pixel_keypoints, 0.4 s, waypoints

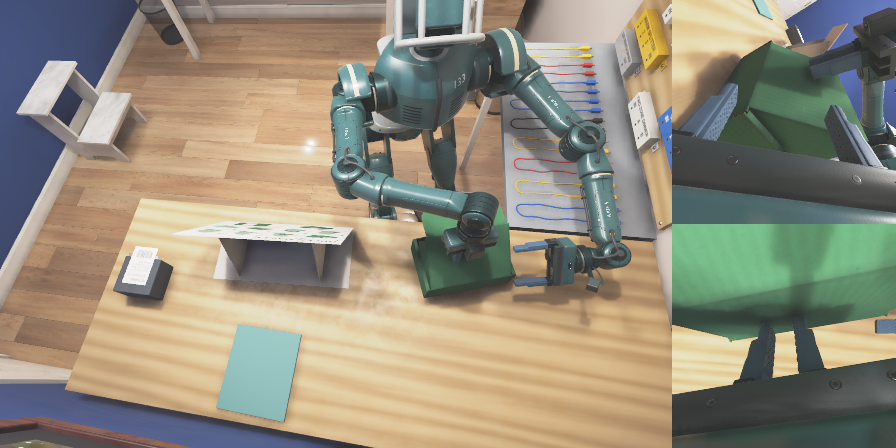R 316 82 896, 13 52 84, 98 -22 -1, 20. L 462 106 905, -97 14 18, -20 -90 -40, 90. Base. Camera 1035, -11 -40 -91

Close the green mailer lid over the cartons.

R633511500616550500632545500 L714553514664534515665589512 B500500500
